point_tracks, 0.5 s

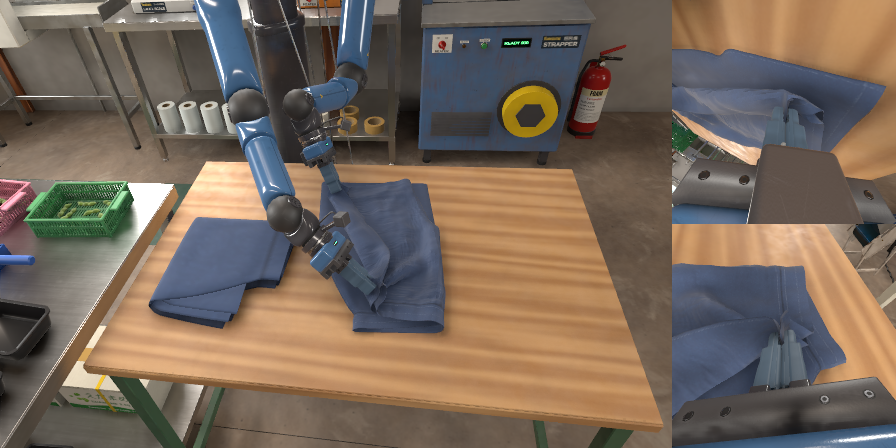R 66 125 971, 76 65 3, -30 39 -87, 4. L -1 -95 1213, 41 88 23, 25 -35 90, 4. Base. Camera 786, -8 -74 -67
0: (322.7, 246.0, 0.967)
1: (368.7, 281.2, 0.981)
2: (365.9, 287.1, 0.960)
10: (315.0, 142.5, 1.186)
11: (335.9, 184.6, 1.224)
12: (333.5, 187.2, 1.202)
base: (0.000, 0.000, 0.000)

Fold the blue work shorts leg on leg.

0: (318.2, 248.0, 0.969)
1: (364.2, 282.8, 0.984)
2: (361.8, 288.2, 0.965)
10: (311.1, 145.1, 1.189)
11: (332.4, 186.6, 1.228)
12: (330.2, 189.2, 1.209)
